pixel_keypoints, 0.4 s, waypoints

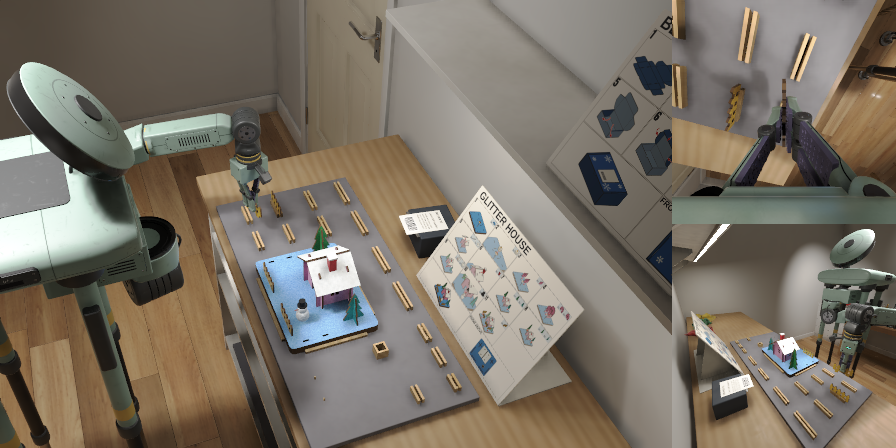R -223 -59 1990, -2 74 67, -77 42 -48, 3. Base. Camera 1405, 2 -74 -67

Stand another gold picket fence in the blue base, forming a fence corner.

R423434482426485483424490483
